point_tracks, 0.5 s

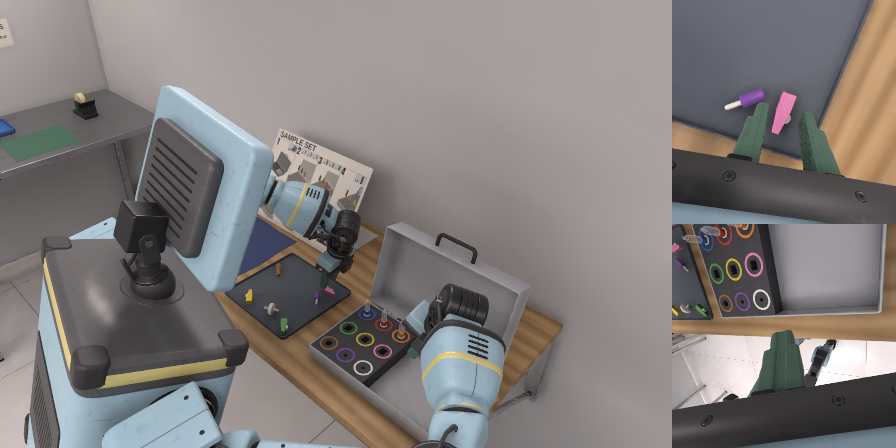R 157 251 1071, -25 53 81, 68 69 -24, 0. L -21 157 1507, -23 71 67, 61 -43 66, 31. Base. Camera 1022, 0 -83 -56
0: (438.8, 327.4, 0.974)
1: (410.6, 346.2, 1.073)
2: (417.9, 353.8, 1.069)
10: (337.3, 250.1, 1.427)
11: (333.0, 274.7, 1.524)
12: (321.5, 283.8, 1.490)
base: (0.000, 0.000, 0.000)

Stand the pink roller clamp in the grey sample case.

0: (438.7, 327.6, 0.974)
1: (410.6, 346.3, 1.074)
2: (417.9, 353.9, 1.069)
10: (338.9, 254.3, 1.431)
11: (334.6, 278.4, 1.528)
12: (323.3, 287.7, 1.494)
